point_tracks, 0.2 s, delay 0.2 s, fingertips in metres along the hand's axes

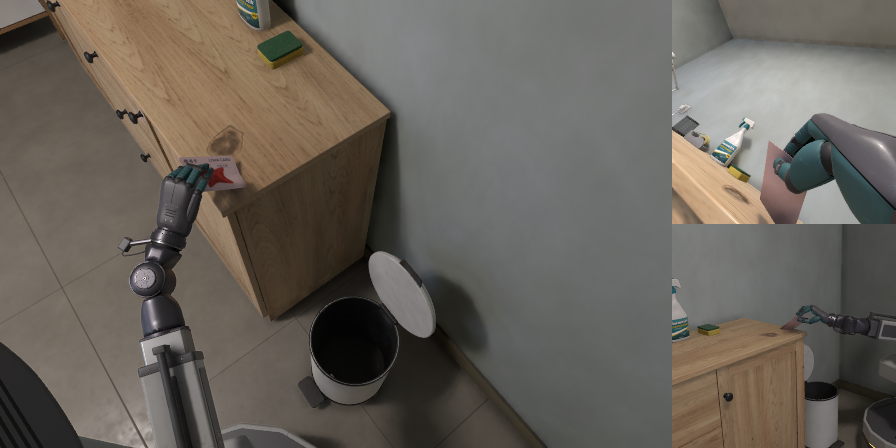R -290 -103 965, 23 -61 76, 15 -75 -64, 0, tips 19 47 119, 17 57 120, 5 49 117, -12 70 120, -28 71 107. Camera 1726, 2 -48 -87
0: (161.8, 206.4, 0.874)
1: (192.1, 176.0, 0.972)
2: (191.7, 167.9, 0.959)
3 thumb: (0.019, 0.047, 0.119)
4 index: (0.017, 0.057, 0.120)
5 middle: (0.005, 0.049, 0.117)
6 ring: (-0.012, 0.070, 0.120)
7 little: (-0.028, 0.071, 0.107)

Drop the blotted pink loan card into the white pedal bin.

0: (195.4, 216.8, 0.858)
1: (228.7, 184.0, 0.951)
2: (231.3, 177.5, 0.936)
3 thumb: (0.021, 0.077, 0.098)
4 index: (0.020, 0.040, 0.113)
5 middle: (0.005, 0.037, 0.108)
